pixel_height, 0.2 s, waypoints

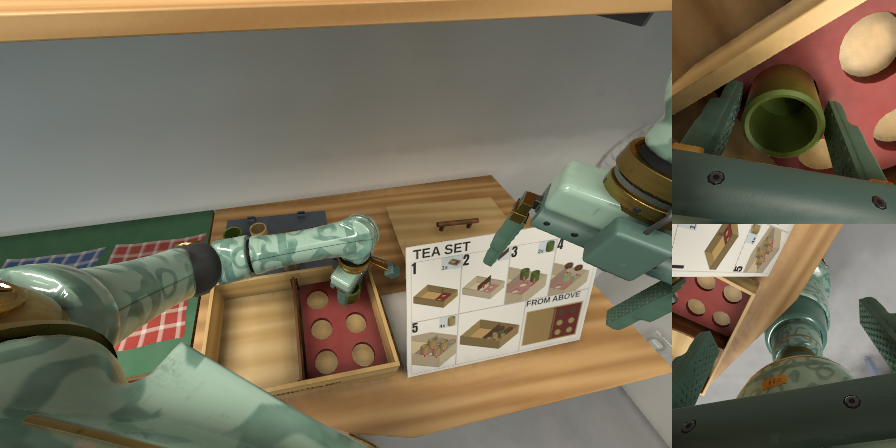R 231 252 143, -1 100 0, 80 1 -61, 110. L 36 598 320, -1 100 0, -55 0 -84, 62. Base. Head 25 48. Camera 641, 0 74 67, 100 0 0

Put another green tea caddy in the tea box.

R551281389 L350285060500500500500 B500500500
